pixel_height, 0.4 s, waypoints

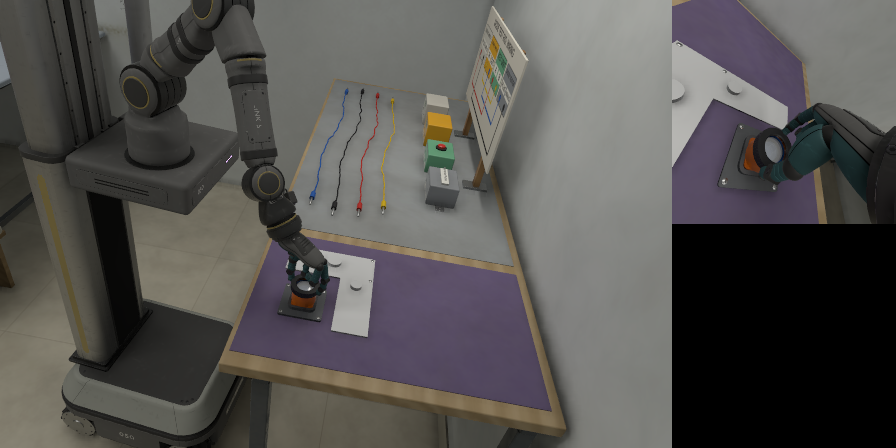R 26 646 691, 0 100 0, 85 0 -53, 35, tips 12 5 104, 13 68 105, 6 38 53. Base. Camera 701, 7 58 81, 99 -13 0

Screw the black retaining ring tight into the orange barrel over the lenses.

R304284053500613501485t501516499i501488498m500500500
